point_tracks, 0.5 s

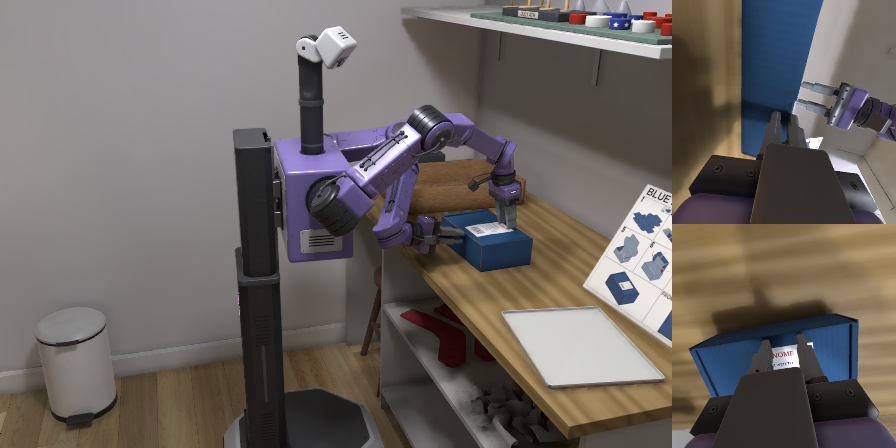R 488 -8 1875, 18 89 41, 30 35 -89, 36. L 340 33 1840, 94 4 34, 15 -94 -31, 12. Base. Camera 778, -1 -93 -37
0: (502.7, 181.6, 1.826)
1: (500.9, 217.0, 1.900)
2: (511.4, 223.7, 1.850)
10: (418.1, 233.3, 1.799)
11: (457.9, 229.6, 1.835)
12: (455.4, 240.3, 1.845)
base: (0.000, 0.000, 0.000)

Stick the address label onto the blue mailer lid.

0: (482.8, 185.8, 1.811)
1: (481.4, 221.4, 1.885)
2: (491.4, 228.3, 1.835)
10: (421.1, 234.2, 1.804)
11: (460.7, 230.5, 1.839)
12: (458.3, 241.2, 1.849)
base: (0.000, 0.000, -0.001)
